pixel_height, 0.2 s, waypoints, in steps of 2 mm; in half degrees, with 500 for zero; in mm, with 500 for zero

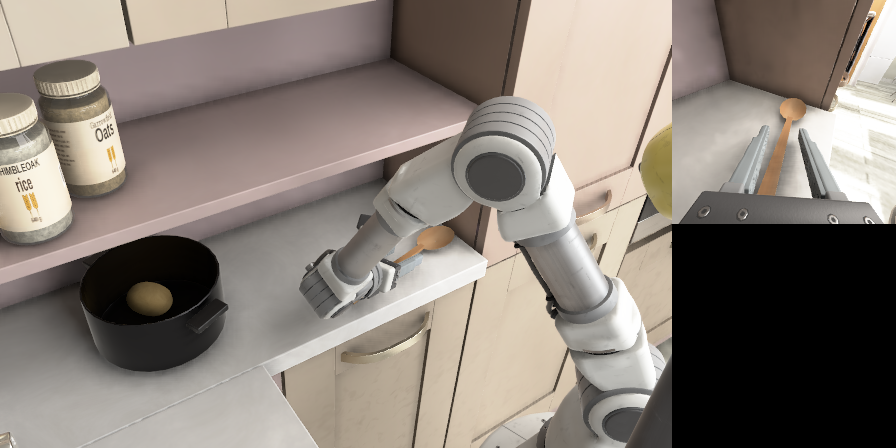R 119 661 803, 52 37 77, 83 -1 -56, 42. Camera 1597, 0 60 80, 100 -1 0

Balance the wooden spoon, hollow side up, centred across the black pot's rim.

R403257463499500501500
